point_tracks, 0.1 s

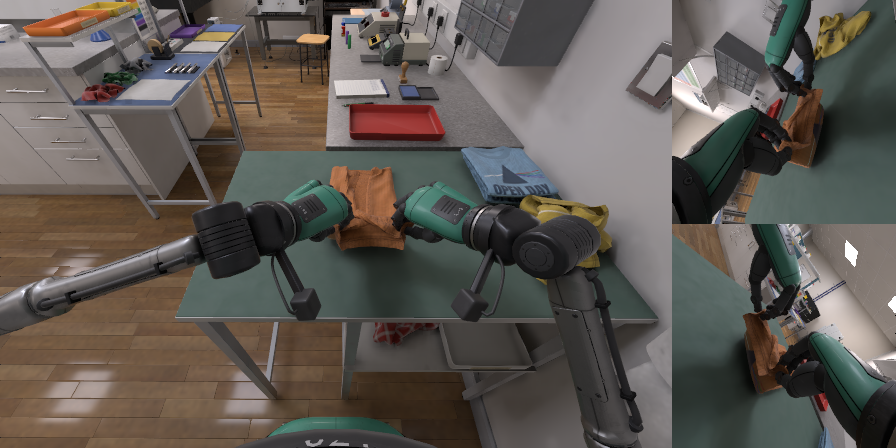R 125 8 473, -6 24 97, -72 -68 12, 0, tips 16 43 122, 21 58 126, 4 56 125, -12 51 122, -28 53 110. L -8 7 472, 7 24 97, -77 63 -10, 1, tips 16 -44 121, 22 -61 125, 4 -60 124, -12 -56 122, -28 -58 109. Base. Head 0 45. Camera 1375, 0 -67 -74
0: (435.4, 207.3, 0.357)
1: (410.9, 231.6, 0.472)
2: (402.3, 223.8, 0.474)
3: (0.016, 0.043, 0.122)
4: (0.021, 0.058, 0.126)
5: (0.004, 0.056, 0.125)
6: (-0.012, 0.051, 0.122)
7: (-0.028, 0.053, 0.110)
10: (322.8, 206.7, 0.356)
11: (326.0, 230.7, 0.471)
12: (335.3, 223.1, 0.473)
13: (0.016, -0.044, 0.121)
14: (0.022, -0.061, 0.125)
15: (0.004, -0.060, 0.124)
16: (-0.012, -0.056, 0.122)
17: (-0.028, -0.058, 0.109)
base: (0.000, 0.000, 0.000)
head: (0.000, 0.785)

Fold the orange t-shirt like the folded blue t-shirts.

0: (434.7, 199.8, 0.359)
1: (410.1, 220.0, 0.477)
2: (401.8, 212.2, 0.478)
3: (0.018, 0.059, 0.115)
4: (0.020, 0.045, 0.121)
5: (0.005, 0.051, 0.123)
10: (323.6, 198.7, 0.358)
11: (326.8, 219.3, 0.476)
12: (335.7, 211.9, 0.477)
13: (0.017, -0.056, 0.116)
14: (0.021, -0.050, 0.121)
15: (0.005, -0.055, 0.122)
head: (0.000, 0.784)
